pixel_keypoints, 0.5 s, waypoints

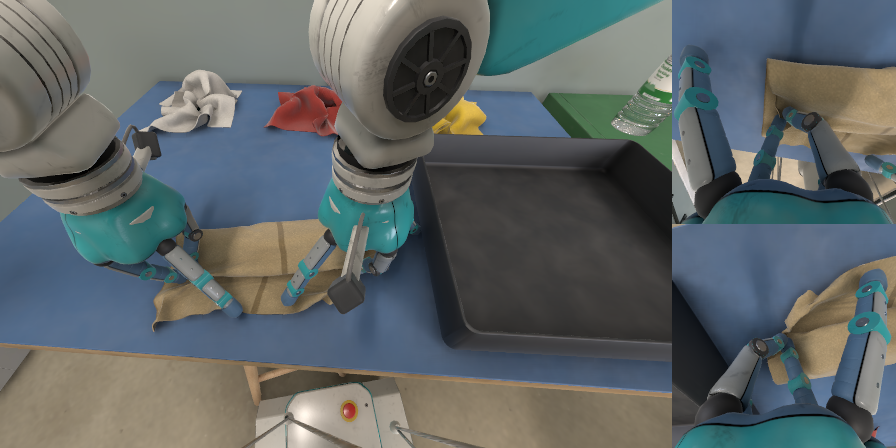R 27 43 298, 0 62 78, -53 -66 53, 0, tips 0 -4 124, 89 0 114, 0 3 127, -85 0 117. L -177 51 292, 0 62 78, 55 -65 52, 0, tips 0 7 125, 89 0 114, 0 -5 127, -87 0 116. Base. Head -9 52. Camera 278, 0 -62 -78

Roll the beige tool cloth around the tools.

R532437493527562494517543495t500517489i490500506m500472483r500500500 L271451492t500480487i489500506m500528482r507500504 B499500500
